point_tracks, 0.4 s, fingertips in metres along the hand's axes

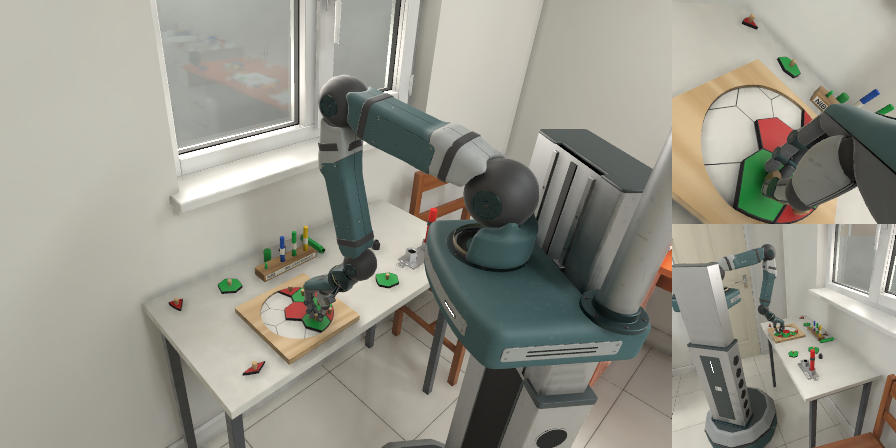R -51 231 1185, -6 87 48, -72 -38 59, 5, tips 15 33 125, 24 53 126, 7 53 125. Base. Camera 859, 4 -85 -52
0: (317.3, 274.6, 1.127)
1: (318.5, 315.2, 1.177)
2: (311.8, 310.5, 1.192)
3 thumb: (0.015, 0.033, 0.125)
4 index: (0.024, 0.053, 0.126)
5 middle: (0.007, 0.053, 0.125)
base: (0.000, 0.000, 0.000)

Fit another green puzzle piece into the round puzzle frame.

0: (317.6, 274.8, 1.127)
1: (318.6, 315.2, 1.178)
2: (312.3, 310.8, 1.192)
3 thumb: (0.015, 0.032, 0.125)
4 index: (0.024, 0.052, 0.126)
5 middle: (0.006, 0.052, 0.124)
